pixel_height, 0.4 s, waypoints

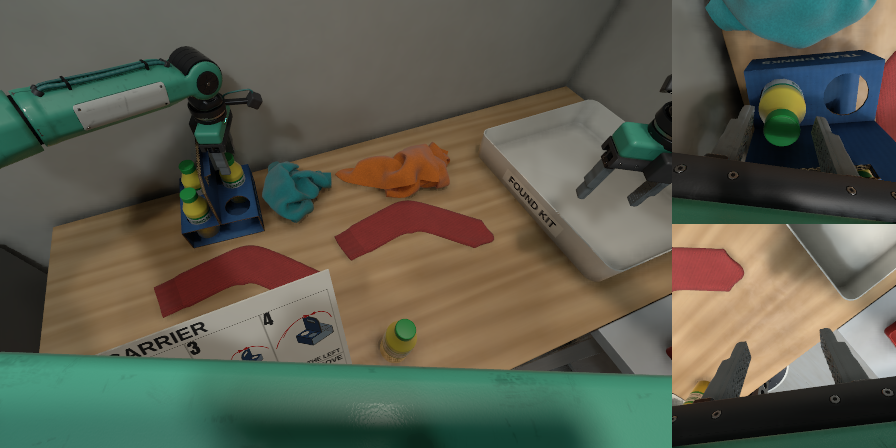R 447 416 337, 0 100 0, 98 0 -19, 70. L -249 540 540, 0 100 0, 3 0 -100, 58. Base. Camera 681, 0 83 56, 100 0 0

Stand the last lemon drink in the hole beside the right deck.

R609193265 L240160190500495500500 B500500500
